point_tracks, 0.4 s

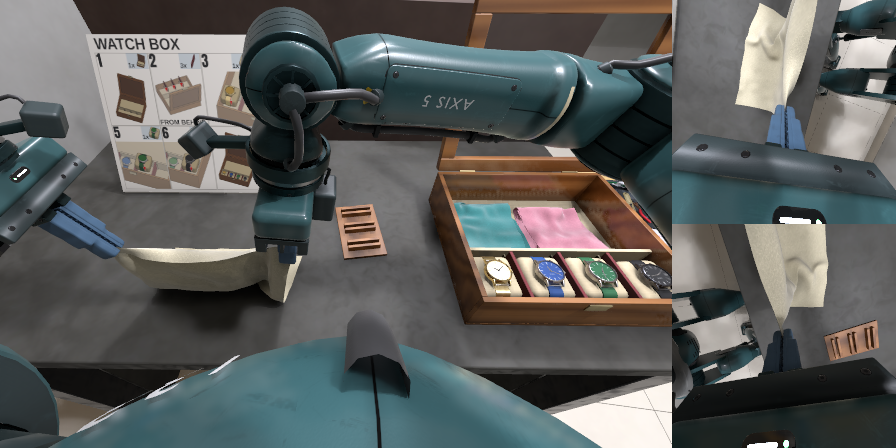R -59 33 348, -13 65 75, 0 -75 66, 2. L -277 26 343, 35 62 70, 0 75 -66, 2. Base. Head 6 49. Camera 431, 0 -66 -75
0: (287.9, 173.3, 0.258)
1: (286.2, 257.4, 0.341)
2: (288.2, 242.9, 0.355)
10: (-14.7, 169.8, 0.259)
11: (100.8, 251.9, 0.336)
12: (110.4, 237.4, 0.351)
base: (0.000, 0.000, 0.000)
head: (0.100, 0.851)

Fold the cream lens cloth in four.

0: (275.1, 152.9, 0.253)
1: (284.8, 243.3, 0.336)
2: (286.8, 230.3, 0.350)
10: (-21.0, 151.3, 0.256)
11: (98.1, 238.1, 0.333)
12: (107.9, 224.1, 0.347)
head: (0.101, 0.851)
